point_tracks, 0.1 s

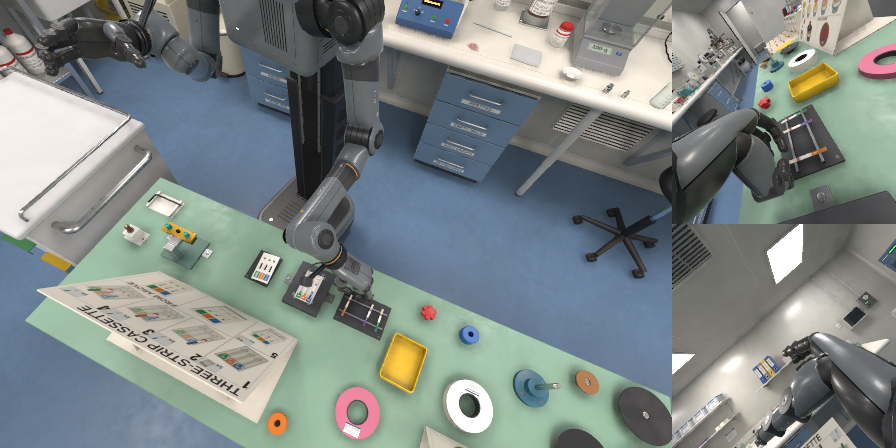R -388 -272 507, 44 73 -52, -83 10 -55, 96, tips 17 -13 122, 29 106 124, 6 107 125, -18 107 121. L 46 183 824, -3 60 80, -96 -23 13, 1, tips 17 -34 107, 25 -59 109, 6 -44 75, -13 -41 66. Camera 825, 5 -50 -87
0: (92.2, 24.3, 0.570)
1: (136.8, 60.7, 0.539)
2: (46.7, 46.9, 0.476)
3: (0.017, -0.013, 0.122)
4: (0.029, 0.106, 0.124)
5: (0.006, 0.107, 0.125)
6: (-0.018, 0.107, 0.121)
10: (356.4, 271.3, 0.728)
11: (348.6, 292.0, 0.825)
12: (356.3, 294.0, 0.822)
13: (0.017, -0.034, 0.107)
14: (0.025, -0.059, 0.109)
15: (0.006, -0.044, 0.075)
16: (-0.013, -0.041, 0.066)

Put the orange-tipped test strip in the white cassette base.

0: (92.1, 24.5, 0.570)
1: (136.7, 60.9, 0.539)
2: (46.6, 47.1, 0.476)
10: (354.5, 275.2, 0.729)
11: (347.0, 295.3, 0.827)
12: (354.7, 297.4, 0.824)
15: (0.006, -0.044, 0.074)
